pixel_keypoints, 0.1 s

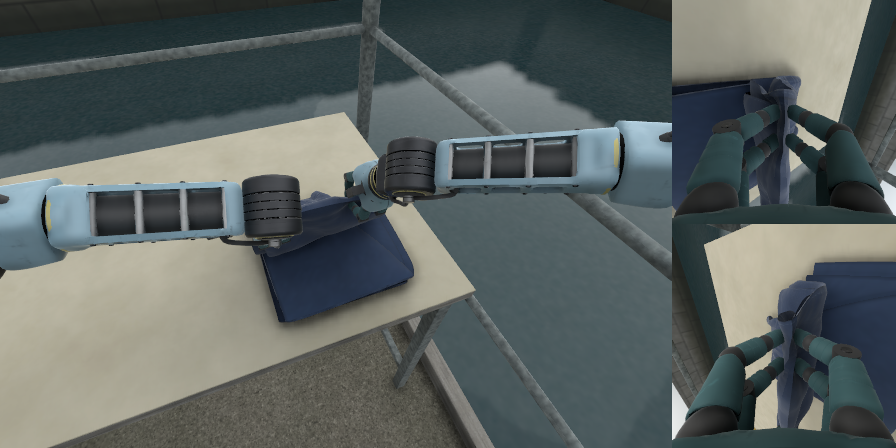R 44 -59 629, -24 6 97, 29 96 1, 3, tips 18 -5 130, 19 14 130, -19 16 129, -19 -4 131. L -127 -6 582, -24 6 97, -30 -96 -2, 3, tips 18 10 131, 19 -9 130, -19 -10 130, -19 8 131. Base. Head -6 49. Camera 591, 0 -66 -75

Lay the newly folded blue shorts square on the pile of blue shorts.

R550469498525472498527485498t500519488i500470483m500471485r500531478 L440520498433513498436527498t500479488i500531480m500528483r500471481 B500500500 E499500
